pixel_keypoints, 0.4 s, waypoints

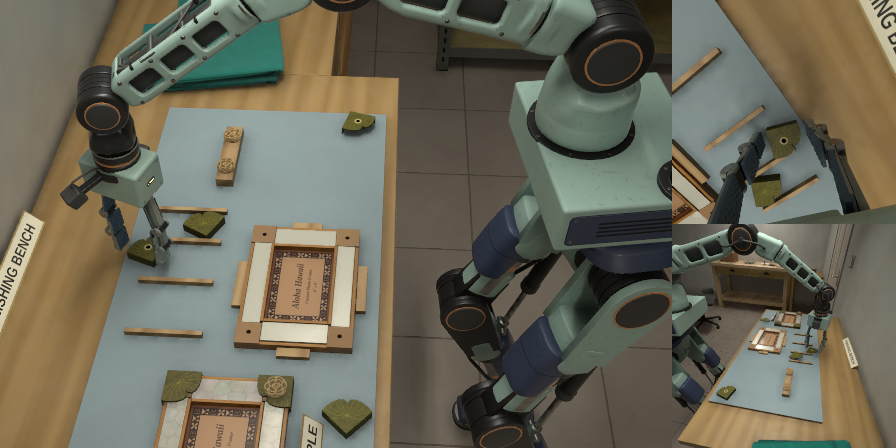R -298 29 1319, 1 67 74, -91 -30 28, 62. Base. Camera 1037, -1 -67 -74

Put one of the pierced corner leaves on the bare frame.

R292445501323538503289519498 B500500500
